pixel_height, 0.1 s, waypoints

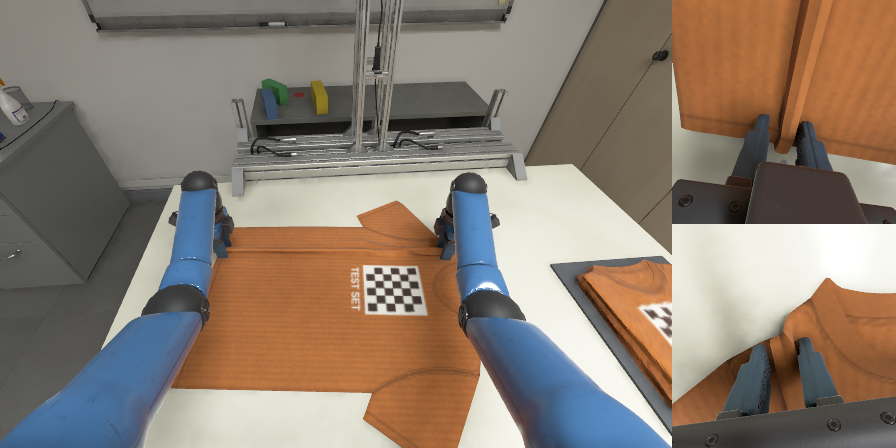R 307 678 572, 0 100 0, 0 0 -100, 30. L -318 678 579, 0 100 1, 0 1 -100, 29. Base. Head 0 45. Camera 693, 0 71 71, 100 0 0

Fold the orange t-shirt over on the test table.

R443251008500500499499 L223249011500499499499 B500500500
